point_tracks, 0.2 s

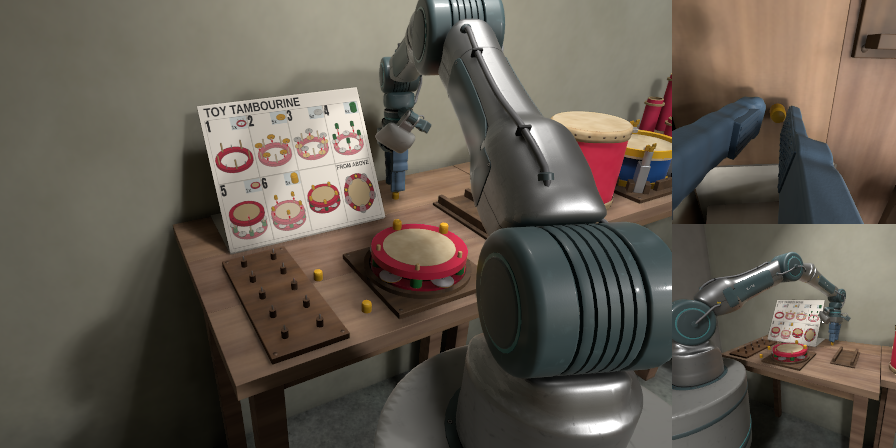R 142 -90 1123, 3 92 39, 18 38 -91, 19. Camera 491, -1 -88 -48
0: (397.0, 133.3, 1.076)
1: (393.6, 182.0, 1.140)
2: (398.7, 187.1, 1.105)

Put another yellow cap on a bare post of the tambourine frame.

0: (397.0, 138.9, 1.077)
1: (393.6, 187.3, 1.141)
2: (398.7, 192.6, 1.105)
